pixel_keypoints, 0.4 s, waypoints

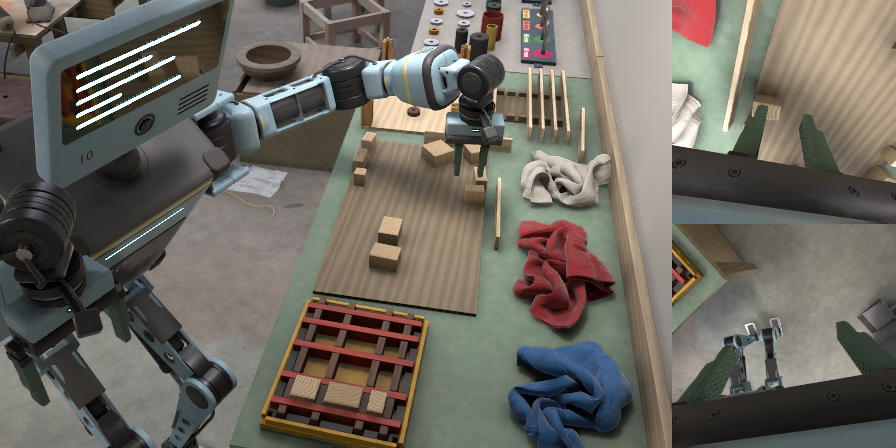R -304 165 853, 1 78 62, -60 50 -62, 110. L 274 -112 1468, 0 79 61, -100 -5 7, 36. Base. Camera 930, -1 -78 -62

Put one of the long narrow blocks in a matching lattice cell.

R223595500 L650333547631406545657406545 B500500500
